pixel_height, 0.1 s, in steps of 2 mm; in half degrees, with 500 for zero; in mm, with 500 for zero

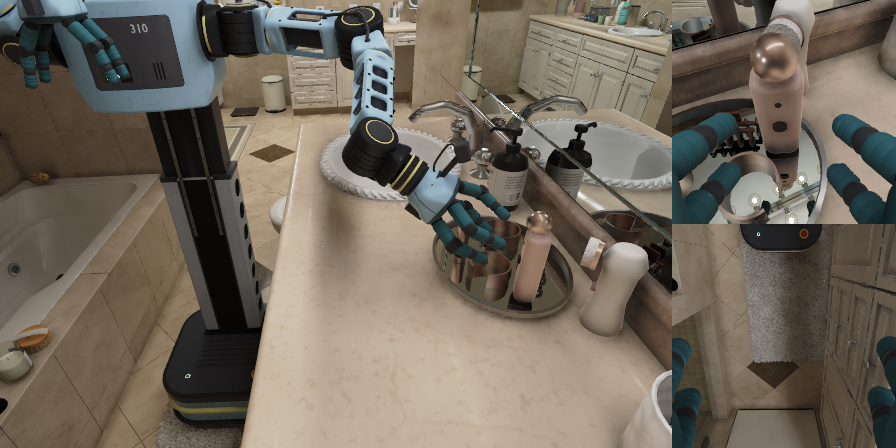R -425 132 680, 0 100 0, 100 0 1, 112, tips 19 -66 131, 19 66 131, -19 66 131, -19 -66 131. L 213 346 495, 79 53 -32, -39 4 -92, 58, tips 19 37 131, 19 -37 131, -19 -37 131, -19 37 131. Camera 1420, -2 54 84, 100 5 0

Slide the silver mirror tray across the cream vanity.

R077074644500500500500 L479236535512517506501t500500500i500499500m500499500r500501500
